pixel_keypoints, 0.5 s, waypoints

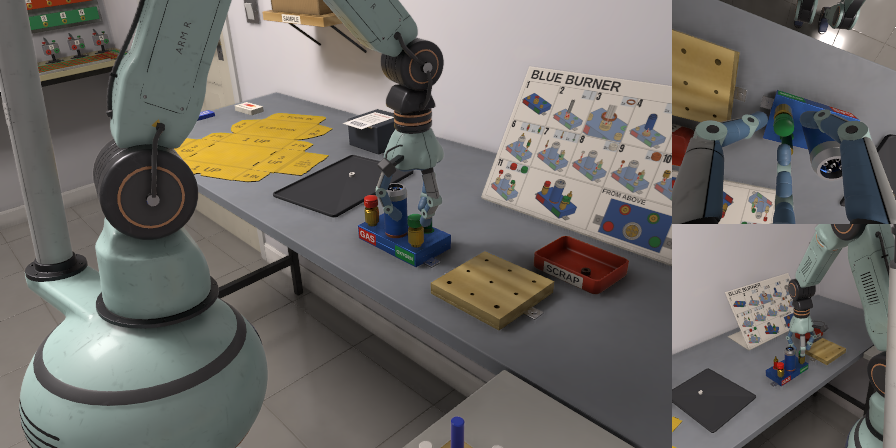R 135 -21 983, 8 88 46, -44 -38 81, 43, tips 0 -30 146, 26 15 147, -25 15 146. Base. Camera 1404, -9 -88 -46

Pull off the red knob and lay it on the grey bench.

R569337491578450487562428495t500500500i500499500m500500500 B500500500
